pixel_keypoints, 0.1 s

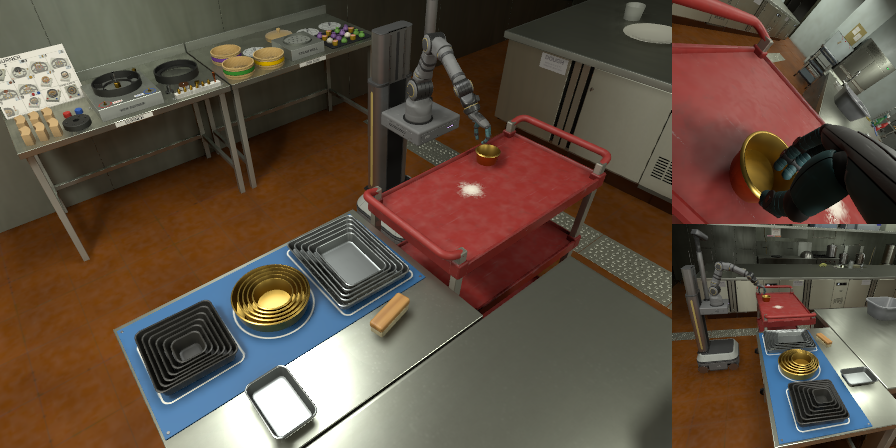R 593 -346 1944, 7 78 63, 59 48 -66, 24, tips 13 21 104, 17 57 105, 3 58 105. Base. Camera 1990, -5 -75 -66

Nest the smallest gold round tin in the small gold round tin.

R647335502640373500646377504t500500500i500500500m500500500 B500500500
